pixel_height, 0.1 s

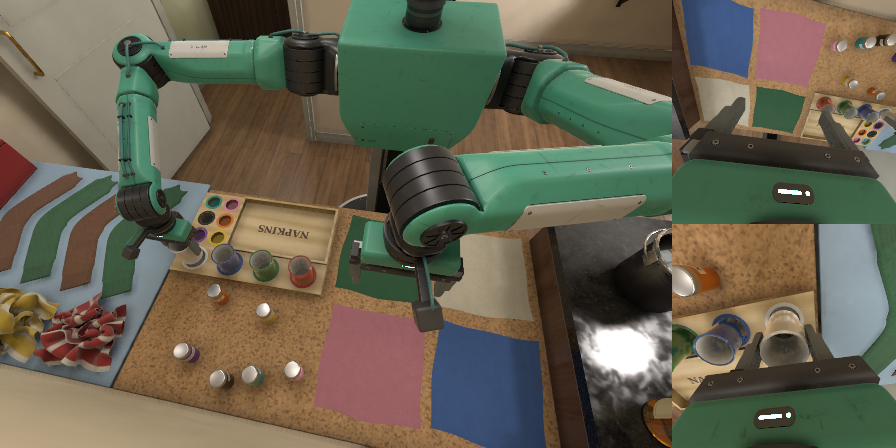R -422 730 384, -1 100 0, -98 -1 20, 59. L 78 442 173, 0 100 0, -98 0 18, 110. Base. Camera 817, -2 85 53, 100 3 0

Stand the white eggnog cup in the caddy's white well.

R185248081500500500496 L396280375500500500500 B500500500
